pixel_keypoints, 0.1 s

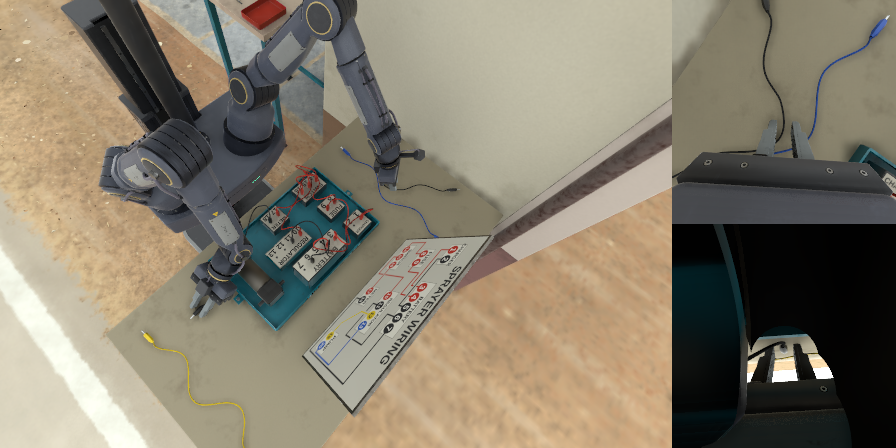R -371 228 892, -54 78 33, 76 61 -20, 26. L 184 -128 1046, 26 43 87, -22 90 -38, 20. Base. Camera 946, 5 -38 -93

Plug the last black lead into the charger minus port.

R382576500361620497366627503 L552405500555447500557431500 B500500500
